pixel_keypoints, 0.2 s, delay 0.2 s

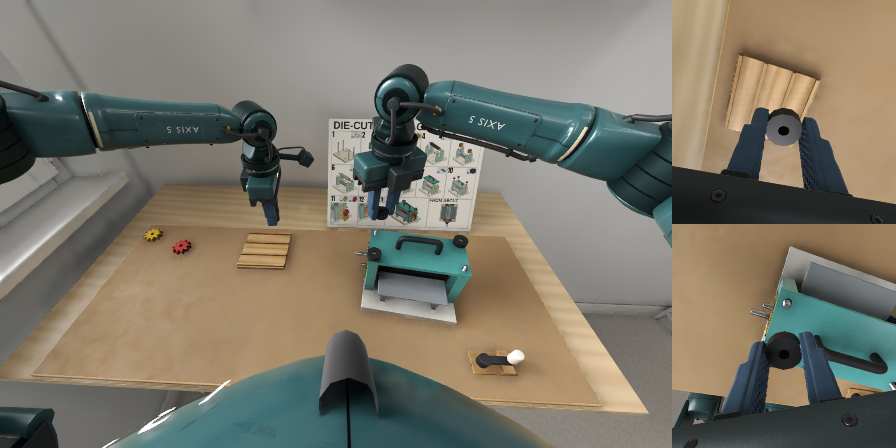R 88 -27 484, 0 71 71, 93 -25 25, 27. L -143 -21 568, -2 71 71, 5 71 -71, 27. Base. Camera 540, 0 -71 -71

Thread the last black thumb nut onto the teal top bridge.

R616411418588499439599496426 L473413454476490477476480446
